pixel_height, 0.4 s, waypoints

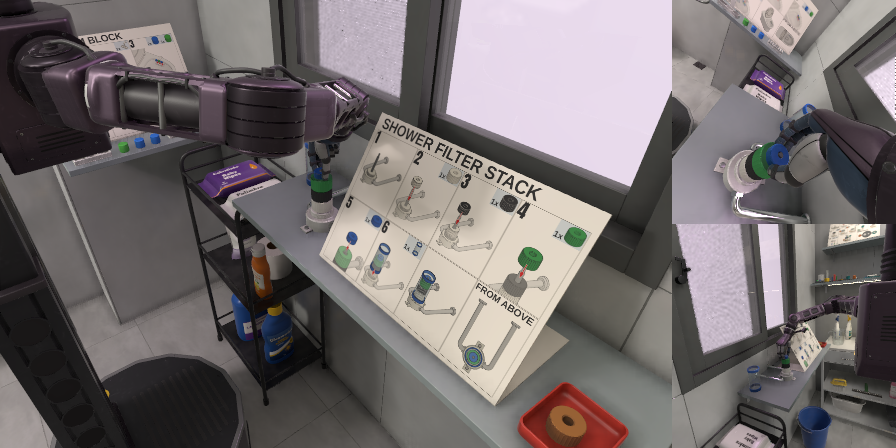R -33 456 828, 0 100 -1, -36 1 93, 24, tips 12 21 104, 20 57 106, 6 57 105, -8 34 52, -18 33 48. Base. Camera 587, 0 58 81, 100 1 0

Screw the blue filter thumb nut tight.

R320170131500576500484t502512497i499493498m499494498r500500497l500500498 B500500500
